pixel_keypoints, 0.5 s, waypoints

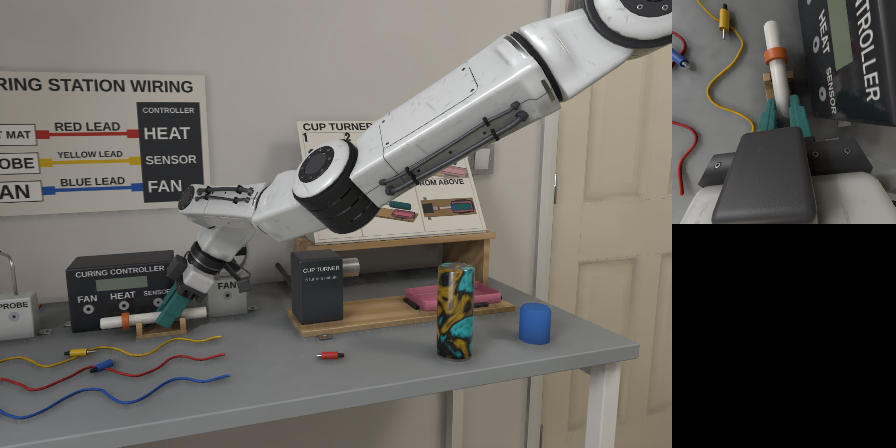R -319 171 955, -60 79 15, -31 -39 87, 19. Base. Camera 358, -1 -99 -17

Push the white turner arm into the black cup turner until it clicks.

R366427473330509481330502465 B500500500
